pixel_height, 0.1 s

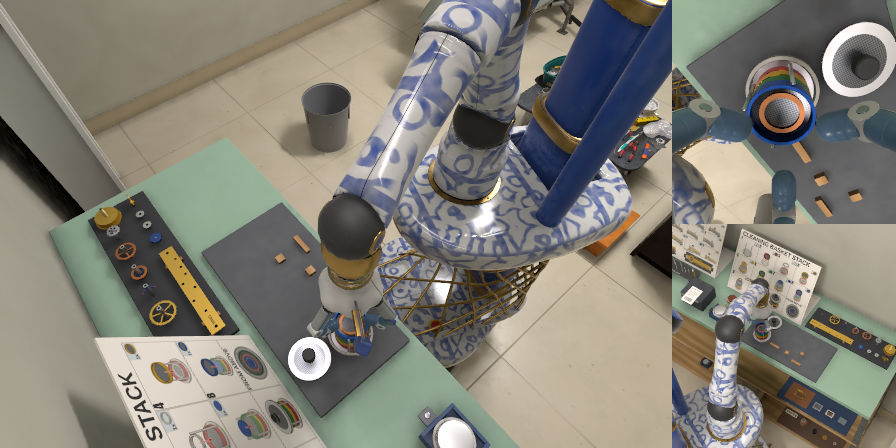R 4 635 258, -1 100 0, -93 -1 36, 47, tips 0 -31 133, 27 16 132, -27 16 132. Camera 737, -2 83 56, 100 3 0

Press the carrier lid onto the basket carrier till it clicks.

R338321098500500500491t500504500i496498500m504498500
